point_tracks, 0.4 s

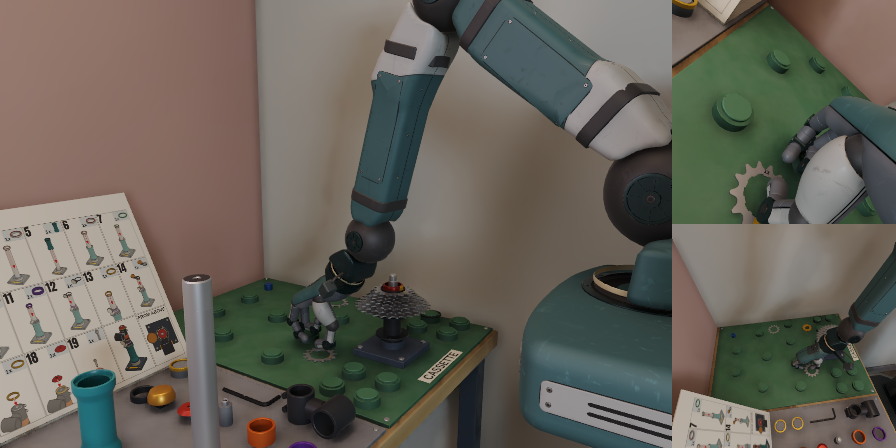R -40 210 941, 1 98 20, -72 -14 68, 10, tips 18 29 106, 18 65 108, 6 43 74. Base. Camera 405, -1 -98 -20
0: (310.8, 278.6, 0.916)
1: (318.0, 348.5, 0.931)
2: (305.9, 343.4, 0.951)
3: (0.018, 0.029, 0.106)
4: (0.018, 0.065, 0.108)
5: (0.006, 0.043, 0.074)
base: (0.000, 0.000, 0.000)

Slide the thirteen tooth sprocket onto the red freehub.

0: (310.9, 286.4, 0.919)
1: (318.1, 356.0, 0.933)
2: (306.0, 350.7, 0.954)
3: (0.017, 0.030, 0.106)
